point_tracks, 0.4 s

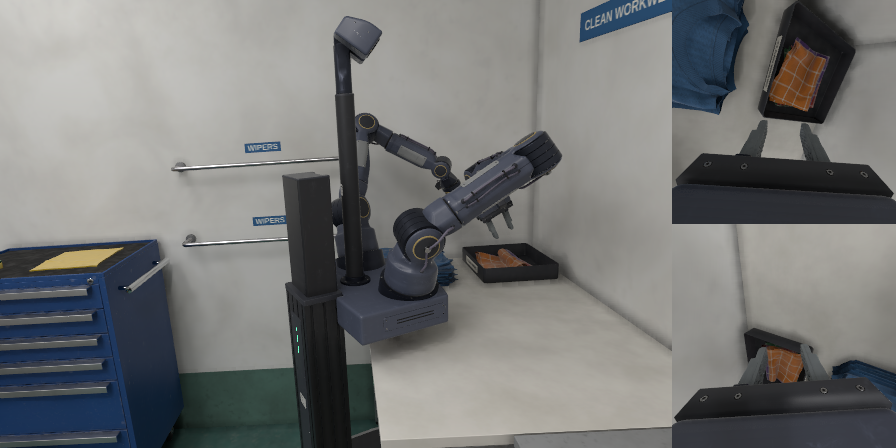R 548 20 1471, 48 78 40, -85 53 -3, 47. L 495 -21 1665, 51 82 25, 83 -55 11, 46. Base. Camera 1420, -7 -97 -22
0: (489.1, 199.8, 1.423)
1: (510.0, 223.7, 1.472)
2: (493.1, 234.5, 1.470)
10: (453.3, 190.4, 1.635)
11: (474.7, 212.6, 1.669)
12: (460.5, 222.4, 1.662)
base: (0.000, 0.000, 0.000)

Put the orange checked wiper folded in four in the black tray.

0: (493.2, 198.1, 1.339)
1: (514.7, 223.5, 1.390)
2: (496.1, 235.7, 1.384)
10: (448.0, 188.2, 1.575)
11: (470.2, 211.1, 1.612)
12: (454.8, 221.9, 1.600)
